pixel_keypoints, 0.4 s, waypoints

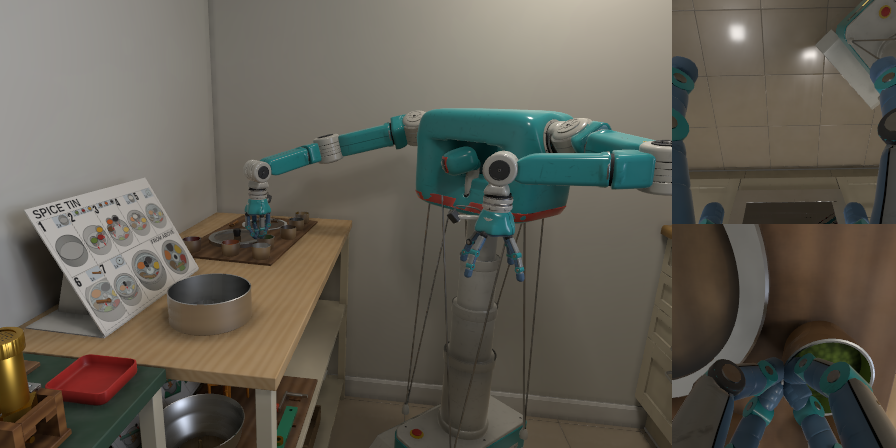R -257 38 1558, -3 96 26, 50 24 -83, 1, tips 0 -8 123, 7 0 123, 0 7 123, -8 0 123. L 336 91 1026, -2 97 26, -58 -22 79, 126, tips 0 73 123, 73 0 123, 0 -73 123, -73 0 123. Base. Camera 492, 2 -97 -26

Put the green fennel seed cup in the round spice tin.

R421462500421514497422516502t500516490i479500485m500479485r523500484 L658481500 B500500500
